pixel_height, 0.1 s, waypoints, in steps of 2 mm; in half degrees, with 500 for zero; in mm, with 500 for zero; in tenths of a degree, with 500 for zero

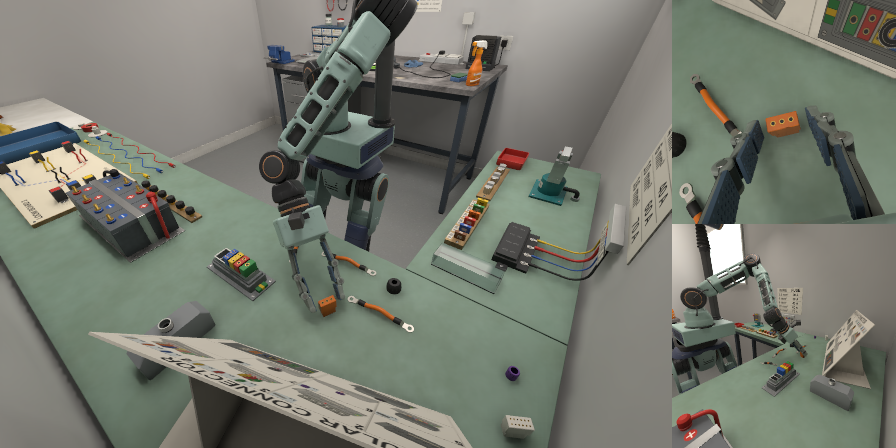R -47 513 402, 29 78 -56, -89 1 -45, 53. Base. Camera 1406, -3 62 78, 100 4 0

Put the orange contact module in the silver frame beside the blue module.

R323294447501501500470 B500499500
